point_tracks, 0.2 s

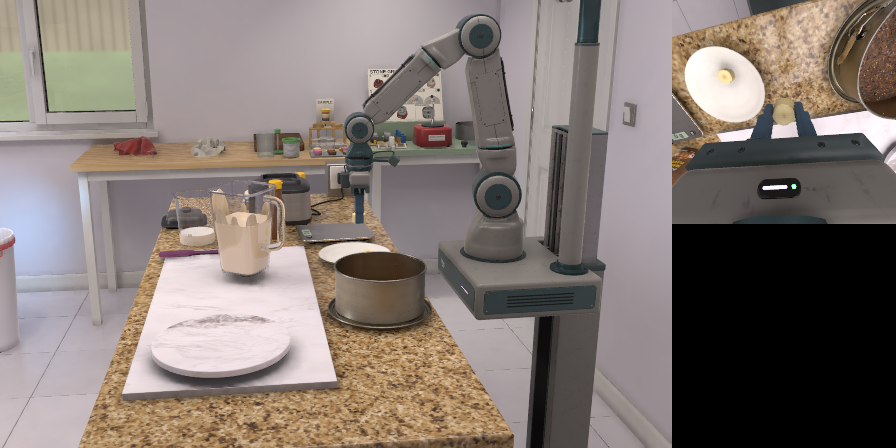R 58 -19 1917, 1 96 28, 1 28 -96, 29. Base. Camera 669, -1 -96 -27
0: (358.1, 168.6, 1.884)
1: (357.8, 212.8, 1.941)
2: (358.5, 218.2, 1.894)
base: (0.000, 0.000, 0.000)

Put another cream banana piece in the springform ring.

0: (358.0, 174.5, 1.822)
1: (356.4, 220.5, 1.876)
2: (359.4, 225.5, 1.833)
